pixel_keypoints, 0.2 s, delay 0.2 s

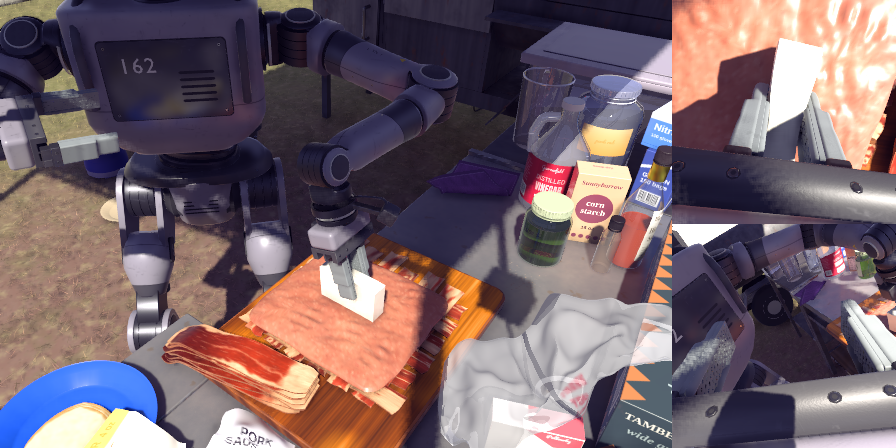R -333 -146 760, 85 -25 47, 49 70 -52, 94. L 30 97 864, 22 87 44, -61 48 -64, 28. Camera 678, 0 -80 -59

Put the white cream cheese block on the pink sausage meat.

R168367500 L500499506501615496529578514
